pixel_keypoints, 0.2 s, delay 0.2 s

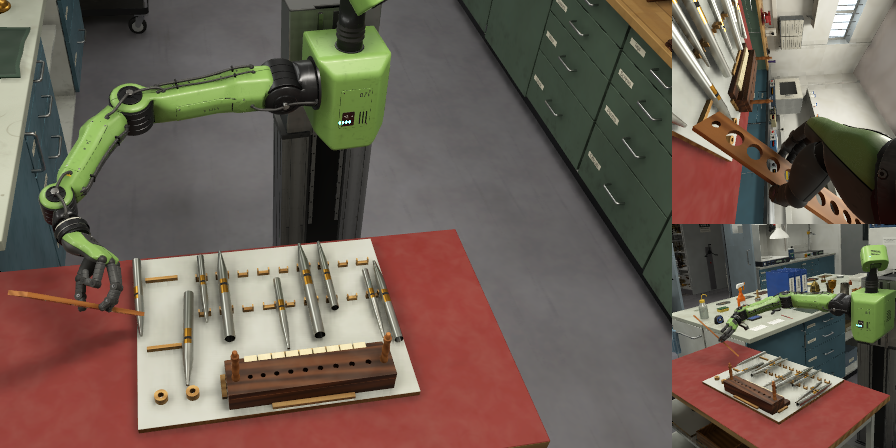R -453 150 1403, -5 97 -24, 93 -4 -35, 37, tips 15 20 124, 24 72 125, 6 72 125, -10 37 63. Base. Camera 2167, 6 -73 -68

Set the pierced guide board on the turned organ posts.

R271544488246635478260635475t501519496i499491499m499492498r500500499 B500500500
